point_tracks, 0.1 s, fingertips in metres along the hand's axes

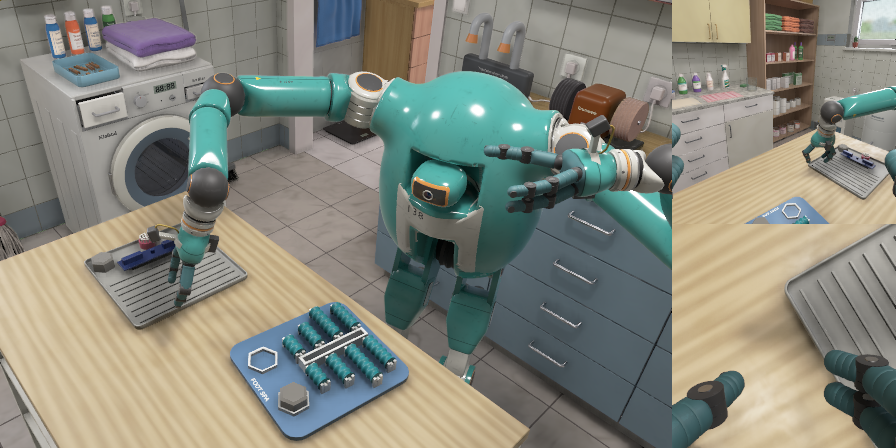R -308 126 1139, -35 81 47, -24 -56 80, 51, tips 0 -34 145, 12 34 147, -12 34 147. L 242 -72 832, -100 2 3, 1 -54 84, 126, tips 0 75 145, 12 -74 147, -12 -74 147. Base. Camera 855, 3 -83 -56
0: (192.2, 238.3, 1.083)
1: (178.3, 299.4, 1.111)
2: (177.5, 276.0, 1.167)
3 thumb: (0.000, -0.034, 0.145)
4 index: (0.012, 0.034, 0.147)
5 middle: (-0.012, 0.034, 0.147)
10: (589.1, 170.2, 0.828)
11: (493.1, 150.5, 0.893)
12: (516.8, 197.9, 0.770)
13 thumb: (0.000, 0.075, 0.145)
14 index: (0.012, -0.074, 0.147)
15 middle: (-0.012, -0.074, 0.147)
base: (0.000, 0.000, 0.000)

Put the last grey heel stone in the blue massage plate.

0: (172.8, 227.9, 1.109)
1: (158.8, 287.2, 1.139)
2: (161.2, 264.6, 1.196)
10: (589.3, 170.2, 0.828)
11: (493.3, 150.5, 0.893)
12: (517.1, 197.9, 0.770)
